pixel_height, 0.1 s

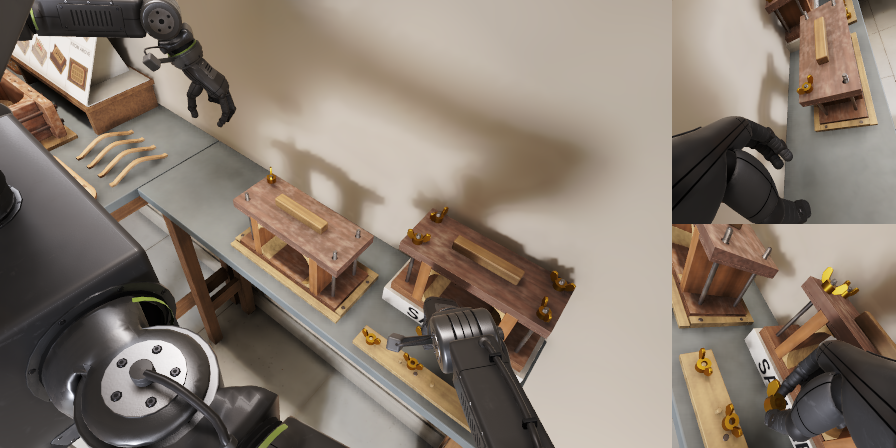R 169 648 348, 0 100 0, 15 0 99, 5, tips 12 27 104, 13 52 105, 6 37 54, -8 34 48, -18 34 44. L -246 527 774, -25 97 1, -97 -25 6, 40, tips 13 -13 104, 20 -65 105, 5 -66 105, -9 -34 55, -18 -33 50. Base. Camera 761, 2 74 68, 100 -3 0

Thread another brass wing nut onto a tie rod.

R406300154500510500495t501514496i502487496m500500499r500501500l500500500 L208116234500500500501t500500500m500500500r500500500l500500500 B500500500
